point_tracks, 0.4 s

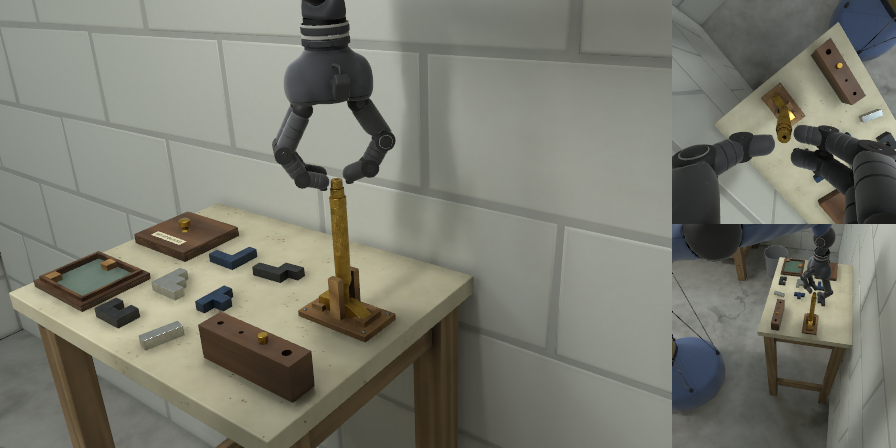R -1 -56 887, 6 91 40, -99 12 -12, 19, tips 0 -22 159, 15 20 160, -15 19 160. Camera 509, -7 -91 -40
0: (328.3, 91.3, 0.840)
1: (349.0, 179.3, 0.890)
2: (319.7, 182.7, 0.885)
3: (0.000, -0.022, 0.159)
4: (0.015, 0.020, 0.160)
5: (-0.015, 0.019, 0.160)

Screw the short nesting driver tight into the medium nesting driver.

0: (324.1, 91.7, 0.836)
1: (339.2, 176.8, 0.899)
2: (322.3, 186.4, 0.870)
